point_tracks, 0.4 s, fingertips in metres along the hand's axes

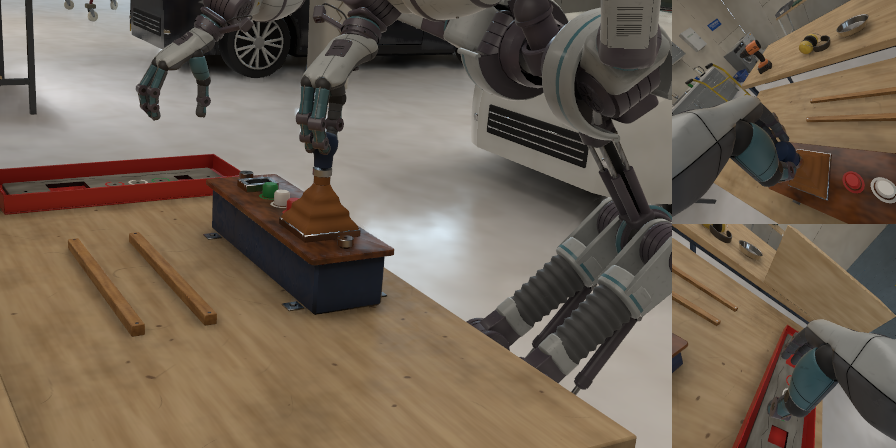R -329 -238 1985, -7 95 31, -88 9 -47, 79, tips 21 8 153, 30 108 155, 5 108 155. L -20 -139 1548, -6 95 30, 44 -25 86, 36, tips 22 -29 153, 30 -86 155, 5 -85 154. Base. Camera 606, 6 -95 -31
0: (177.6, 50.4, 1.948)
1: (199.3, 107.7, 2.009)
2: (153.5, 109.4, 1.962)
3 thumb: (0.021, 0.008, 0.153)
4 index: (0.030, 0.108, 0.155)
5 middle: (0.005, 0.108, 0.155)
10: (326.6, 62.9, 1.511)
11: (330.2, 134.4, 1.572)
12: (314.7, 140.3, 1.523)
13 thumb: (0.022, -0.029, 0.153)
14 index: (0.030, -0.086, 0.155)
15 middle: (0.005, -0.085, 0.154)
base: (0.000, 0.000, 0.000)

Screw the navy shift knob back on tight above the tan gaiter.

0: (177.7, 50.5, 1.948)
1: (199.4, 107.7, 2.008)
2: (153.6, 109.4, 1.962)
10: (328.1, 62.6, 1.511)
11: (335.3, 136.7, 1.554)
12: (311.7, 137.1, 1.540)
13 thumb: (0.023, -0.052, 0.147)
14 index: (0.030, -0.071, 0.150)
15 middle: (0.006, -0.078, 0.152)
